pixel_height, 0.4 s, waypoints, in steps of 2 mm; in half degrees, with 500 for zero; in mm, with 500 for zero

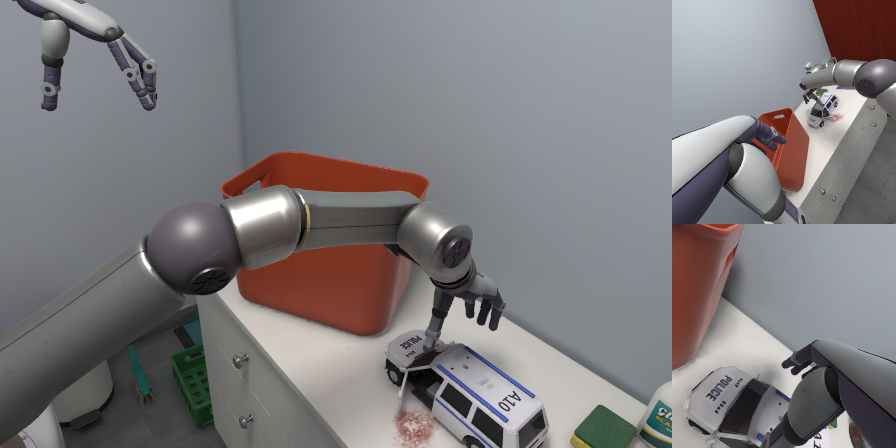R 219 505 567, -1 100 -3, 78 2 62, 106, tips 16 -12 136, 28 115 137, 6 116 138, -18 116 134. L -324 158 625, 0 100 0, -96 0 -27, 106, tips 17 12 136, 28 -115 137, 5 -116 138, -18 -116 134. Camera 1446, 2 48 88, 100 -4 0

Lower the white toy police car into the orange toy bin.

R449360434t500500500i500500500r500500500 L099099644
